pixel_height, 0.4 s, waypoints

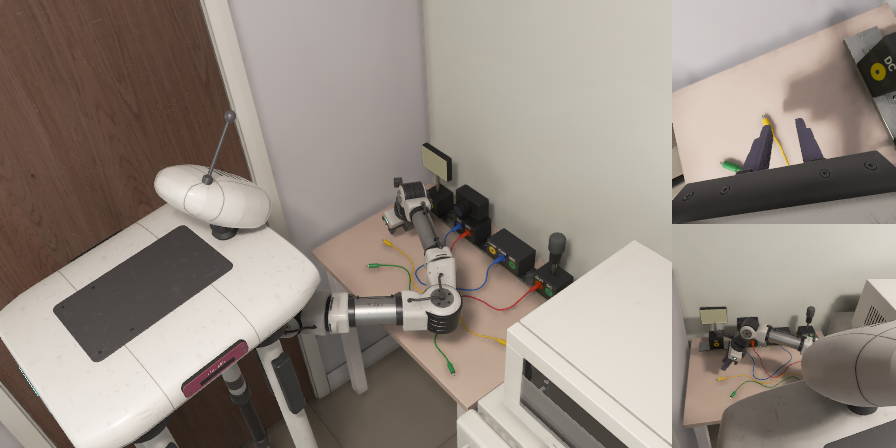R -3 1313 1414, -20 89 42, 90 0 43, 32. Base. Camera 1378, -10 67 74, 99 14 0

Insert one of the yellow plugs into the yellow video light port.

R387233036498460499500 B500500500
